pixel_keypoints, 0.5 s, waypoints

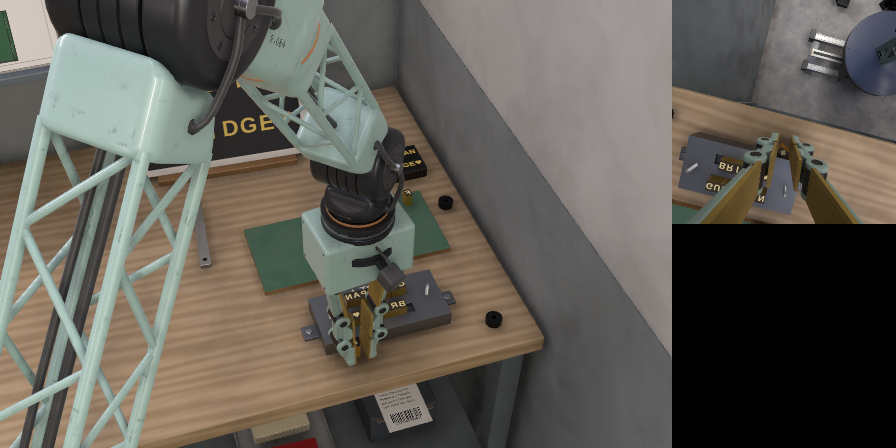R 30 164 1310, 2 71 70, -91 29 -28, 18. Base. Camera 1077, -1 -71 -70

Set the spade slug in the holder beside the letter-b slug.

R482563468490648470478659471 B500500500
